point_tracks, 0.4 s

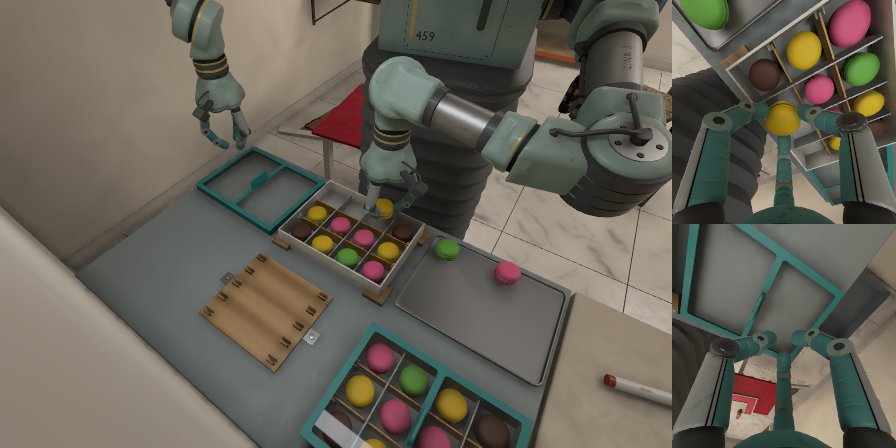R -225 -183 743, 2 66 75, -80 -44 41, 21, tips 0 -19 147, 16 9 146, -16 9 147. L 93 -38 664, 2 66 75, -57 63 -53, 38, tips 0 26 146, 24 -14 146, -24 -13 146. Base. Camera 553, -2 -66 -75
0: (217.0, 86.9, 0.653)
1: (238.9, 142.7, 0.735)
2: (226.2, 136.3, 0.752)
3: (0.000, -0.019, 0.147)
4: (0.016, 0.009, 0.146)
5: (-0.016, 0.009, 0.147)
10: (388.2, 154.0, 0.574)
11: (374.8, 212.6, 0.648)
12: (389.3, 195.2, 0.679)
13: (0.000, 0.026, 0.146)
14: (0.024, -0.014, 0.146)
15: (-0.024, -0.013, 0.146)
base: (0.000, 0.000, 0.000)

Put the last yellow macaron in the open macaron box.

0: (217.5, 86.9, 0.652)
1: (239.3, 142.8, 0.734)
2: (226.5, 136.3, 0.751)
4: (0.017, 0.009, 0.147)
5: (-0.017, 0.009, 0.147)
10: (383.2, 165.8, 0.602)
11: (372.4, 218.3, 0.681)
12: (383.0, 205.7, 0.704)
13: (0.000, 0.024, 0.146)
14: (0.021, -0.012, 0.145)
15: (-0.021, -0.011, 0.145)
